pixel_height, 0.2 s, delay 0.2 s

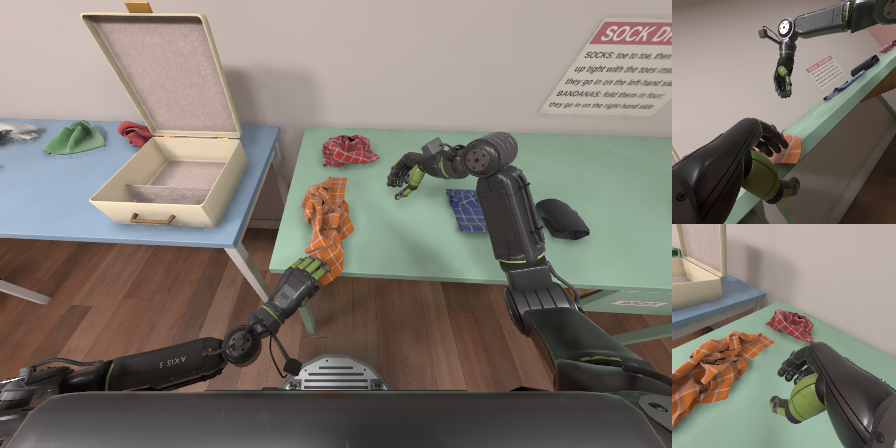R 155 401 429, -39 92 -3, -21 -6 98, 30, tips 15 24 124, 21 69 125, 4 70 126, -13 70 122, -27 72 109. L -40 542 243, 43 68 59, -41 73 -54, 46, tips 15 -17 124, 21 -78 125, 4 -78 126, -13 -79 122, -28 -81 109. Base. Head 0 52. Camera 720, 0 79 62, 100 0 0

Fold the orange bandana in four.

R395188319500500500499t500500500i500499500m500499500r500499500l500500500 L323275180500500500492t501495500i500504500m500504500r500504500l500504500 B500500500
